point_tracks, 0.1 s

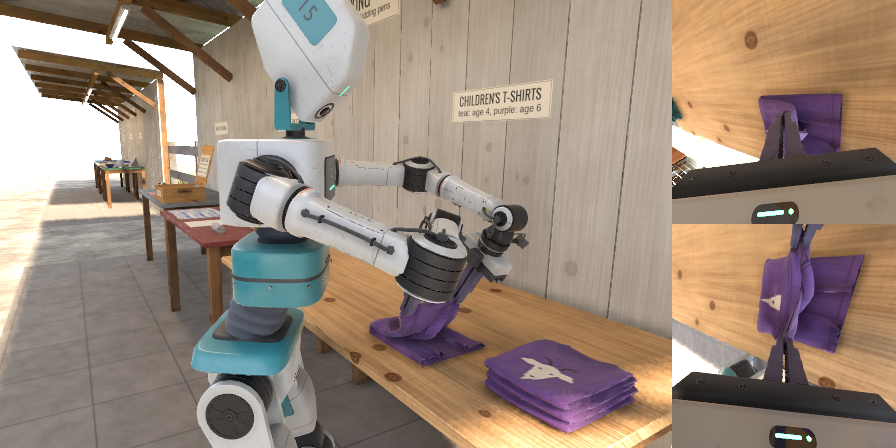R 172 203 1103, -19 77 61, 45 62 -64, 5. L 314 187 1187, -31 78 55, 42 63 -65, 5. Base. Camera 506, 0 -98 -18
0: (422.1, 272.3, 1.030)
1: (403.8, 303.5, 1.111)
2: (409.5, 311.2, 1.095)
10: (479.1, 261.6, 1.121)
11: (459.6, 299.1, 1.179)
12: (453.8, 292.0, 1.195)
base: (0.000, 0.000, 0.000)

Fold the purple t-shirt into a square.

0: (426.1, 279.2, 1.019)
1: (407.4, 309.9, 1.101)
2: (412.7, 317.2, 1.087)
10: (483.5, 267.7, 1.111)
11: (463.2, 304.7, 1.170)
12: (457.7, 297.7, 1.186)
